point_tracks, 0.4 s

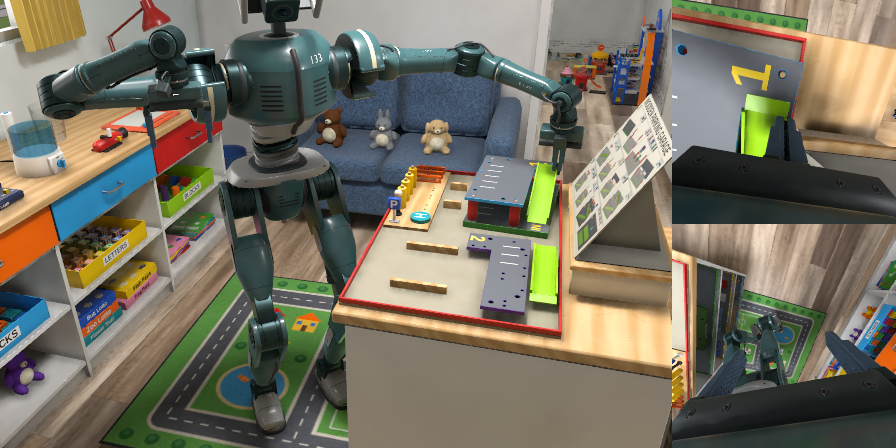R -339 -186 1373, 3 89 46, -97 13 -19, 110. L 623 -163 1757, 9 80 59, 93 15 -35, 3. Base. Camera 800, -3 -89 -46
0: (173.0, 84.3, 1.318)
1: (210.7, 135.4, 1.386)
2: (150.5, 141.3, 1.361)
10: (561.5, 127.2, 1.686)
11: (560.7, 165.6, 1.753)
12: (552.0, 164.6, 1.761)
base: (0.000, 0.000, 0.000)

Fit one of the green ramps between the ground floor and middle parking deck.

0: (173.5, 84.1, 1.318)
1: (211.2, 135.2, 1.386)
2: (151.0, 141.1, 1.361)
10: (560.6, 128.2, 1.687)
11: (559.3, 166.7, 1.754)
12: (551.8, 165.8, 1.762)
